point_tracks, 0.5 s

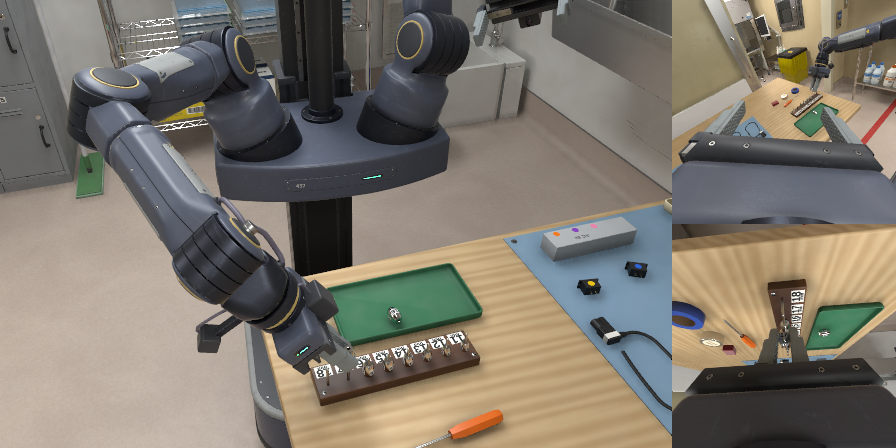R 9 159 719, 56 55 62, -29 -57 77, 16. L 271 -292 872, -30 72 -62, -86 8 51, 110. Camera 625, -2 -80 -60
0: (281.7, 307.0, 0.645)
1: (346.5, 364.0, 0.705)
2: (337.7, 342.1, 0.733)
10: (526.0, -12.2, 0.947)
11: (474.9, 36.6, 0.905)
12: (564.2, 14.8, 0.839)

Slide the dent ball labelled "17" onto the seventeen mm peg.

0: (281.9, 310.7, 0.651)
1: (345.0, 366.2, 0.712)
2: (337.7, 347.3, 0.736)
10: (526.1, -12.1, 0.947)
11: (475.0, 36.7, 0.905)
12: (564.3, 14.9, 0.839)
